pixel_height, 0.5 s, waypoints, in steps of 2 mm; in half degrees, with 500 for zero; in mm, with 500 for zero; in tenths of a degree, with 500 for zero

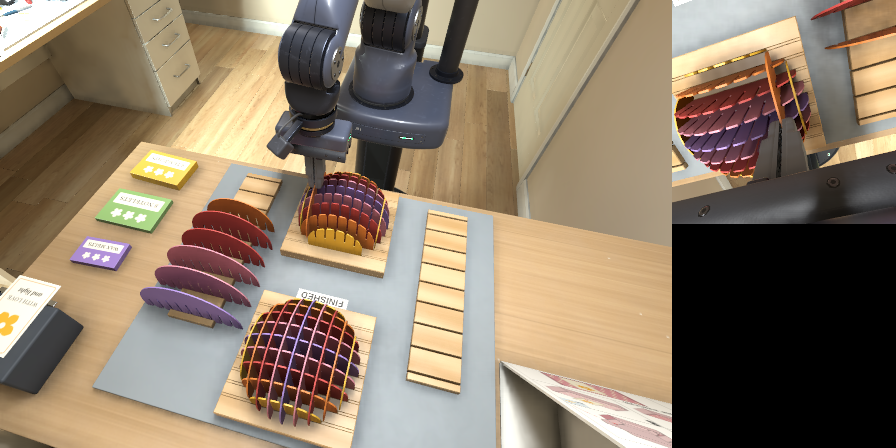R -26 462 448, 0 100 0, -97 0 24, 1. Base. Camera 1441, 2 80 60, 100 -2 0

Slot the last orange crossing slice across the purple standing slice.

R312172498500509500522 B500500500
